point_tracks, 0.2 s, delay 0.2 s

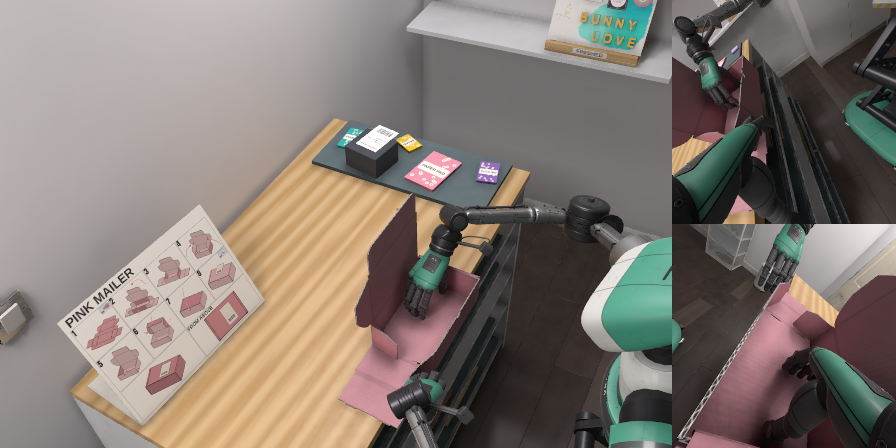R 233 191 1659, 6 72 69, -63 57 -53, 78, tips 15 -1 124, 21 93 126, 4 93 125, -13 94 121, -27 91 108. L 194 411 1421, 5 78 62, -37 59 -72, 96, tips 15 36 106, 21 -130 107, 4 -130 108, -13 -131 105, -31 -125 83. Base. Camera 2173, -8 -72 -69
0: (432.1, 268.2, 1.576)
1: (441.4, 288.9, 1.685)
2: (418.9, 314.1, 1.633)
3: (0.015, -0.001, 0.124)
4: (0.021, 0.093, 0.126)
5: (0.004, 0.093, 0.125)
6: (-0.013, 0.094, 0.121)
7: (-0.027, 0.091, 0.108)
10: (430.0, 383.0, 1.347)
11: (420.2, 442.4, 1.379)
12: (435.2, 398.1, 1.462)
13: (0.015, 0.036, 0.106)
14: (0.021, -0.130, 0.107)
15: (0.004, -0.130, 0.108)
16: (-0.013, -0.131, 0.105)
17: (-0.031, -0.125, 0.083)
base: (0.000, 0.000, 0.000)

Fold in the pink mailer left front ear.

0: (431.1, 273.1, 1.590)
1: (441.6, 292.7, 1.699)
2: (419.6, 318.2, 1.648)
3: (0.015, 0.001, 0.124)
4: (0.021, 0.093, 0.125)
5: (0.004, 0.093, 0.126)
6: (-0.013, 0.093, 0.121)
7: (-0.027, 0.095, 0.107)
10: (410.6, 352.1, 1.406)
11: (397.8, 408.4, 1.441)
12: (419.1, 369.6, 1.520)
15: (0.004, -0.130, 0.109)
16: (-0.013, -0.130, 0.105)
